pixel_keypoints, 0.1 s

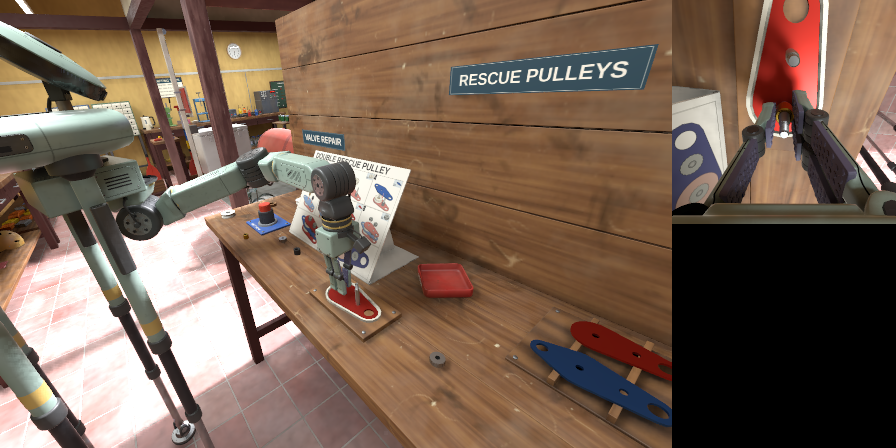R 15 136 699, 9 90 43, -74 35 -58, 16. Base. Camera 467, -8 -90 -42

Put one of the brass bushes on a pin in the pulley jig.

R501523505510585502501593508 B500500500
